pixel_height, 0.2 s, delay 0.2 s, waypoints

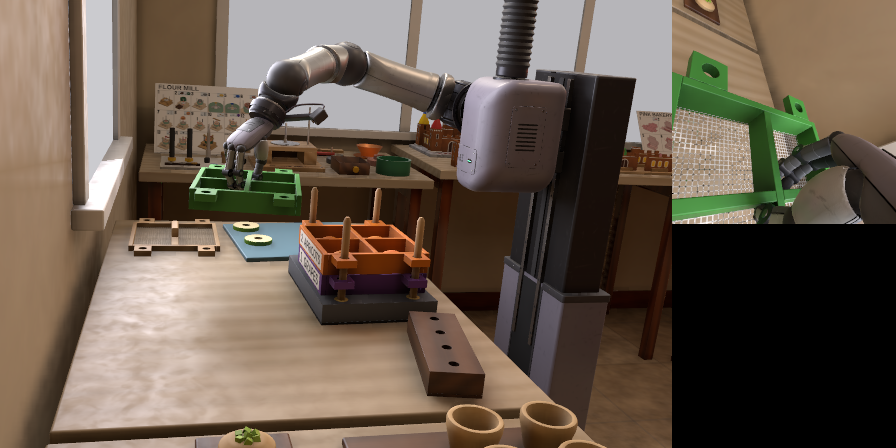R -134 245 1159, 0 100 0, -65 0 -76, 18, tips 13 23 104, 19 54 105, 6 54 105, -8 36 47. Base. Camera 420, 2 25 97, 100 -7 0

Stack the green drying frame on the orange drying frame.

R299162221501490499485t500511497i500495499m499496498r500501499 B500501500
